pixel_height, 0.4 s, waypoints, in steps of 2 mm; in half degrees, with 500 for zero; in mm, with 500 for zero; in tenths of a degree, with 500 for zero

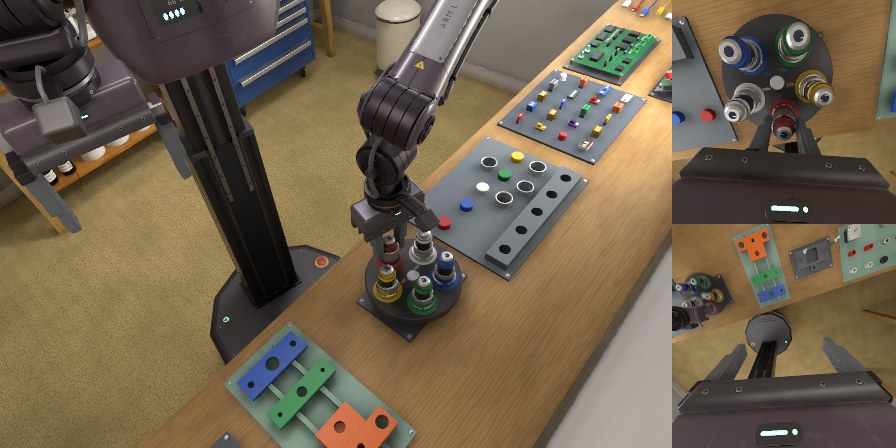R -250 323 336, 0 100 0, -83 0 -55, 110. L 26 643 487, 0 100 0, -86 0 -51, 33. Base. Camera 1581, -8 76 64, 99 10 0

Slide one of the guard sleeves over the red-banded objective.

R126190629 L388245469500500500511 B500500500
